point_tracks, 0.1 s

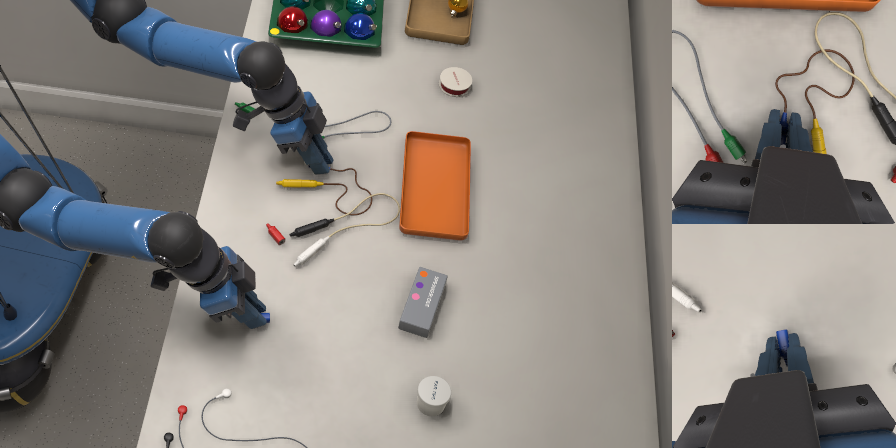R -124 138 1624, 43 52 74, 6 80 -60, 13. L -25 -105 1820, 42 65 63, -28 75 -59, 12. Camera 1398, 7 -61 -79
0: (213.4, 275.1, 1.535)
1: (253.5, 304.1, 1.634)
2: (253.9, 322.5, 1.614)
10: (289.4, 111.3, 1.744)
11: (317.9, 168.4, 1.810)
12: (323.3, 155.0, 1.829)

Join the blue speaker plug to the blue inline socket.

0: (213.5, 274.6, 1.534)
1: (253.7, 307.2, 1.629)
2: (254.0, 318.4, 1.616)
10: (289.2, 110.4, 1.743)
11: (318.7, 165.1, 1.813)
12: (322.0, 156.7, 1.825)
